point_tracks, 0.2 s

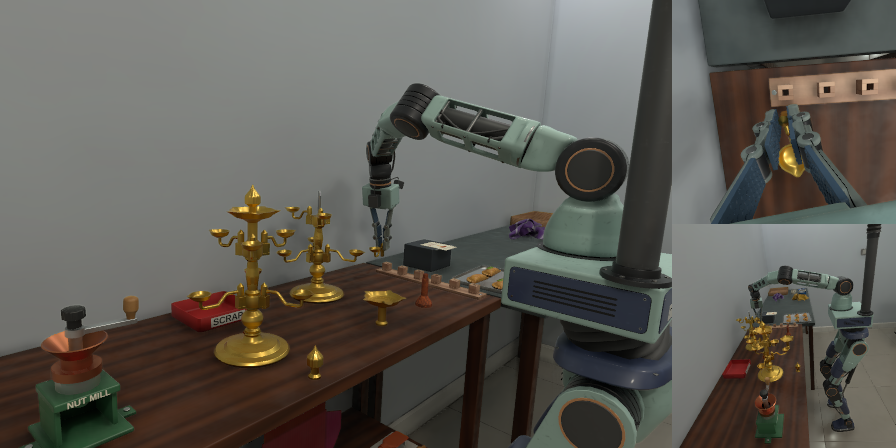R 142 57 1466, 7 94 35, 84 13 -52, 11. Base. Camera 413, 3 -98 -18
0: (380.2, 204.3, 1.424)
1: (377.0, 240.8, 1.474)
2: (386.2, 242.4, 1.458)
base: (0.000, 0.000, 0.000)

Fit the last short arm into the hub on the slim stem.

0: (377.0, 201.2, 1.404)
1: (374.0, 238.6, 1.451)
2: (380.3, 239.4, 1.443)
